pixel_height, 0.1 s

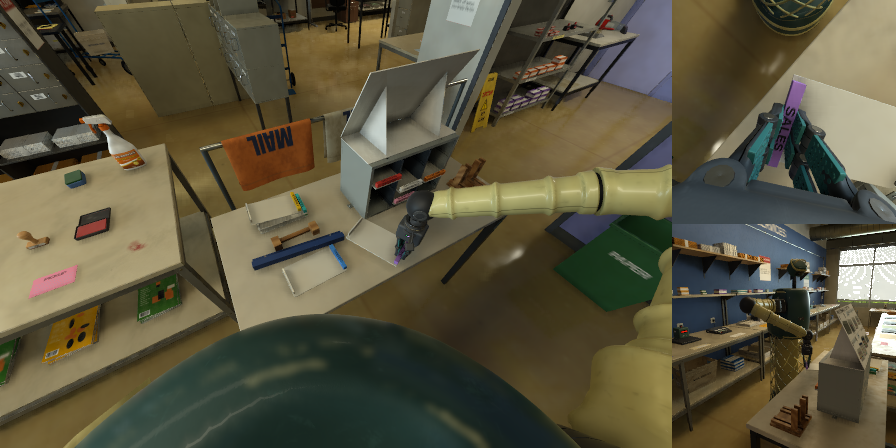R 239 696 437, 0 100 0, -82 0 58, 13. Base. Head 8 51. Camera 766, 0 78 62, 100 0 0

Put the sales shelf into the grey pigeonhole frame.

R410249063500518500487 B500500500 E501500
